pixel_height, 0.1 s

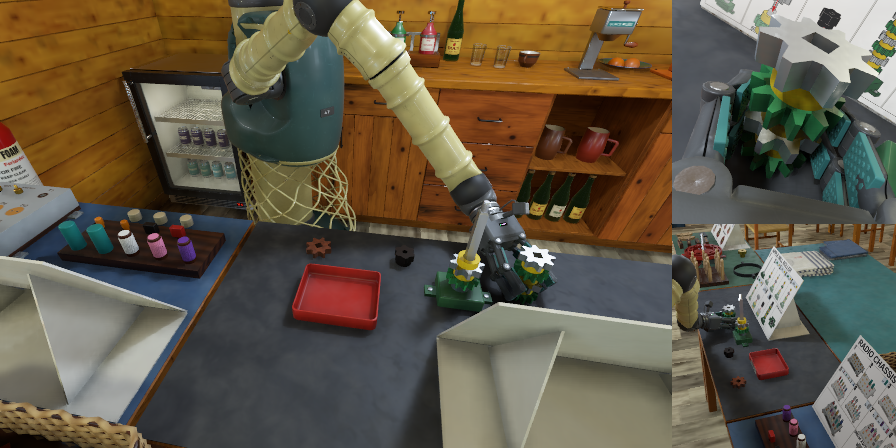R 362 468 440, 26 35 -90, -96 0 -28, 57. Camera 500, 0 60 80, 100 0 0

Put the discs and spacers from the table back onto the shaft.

R527283033500500500461
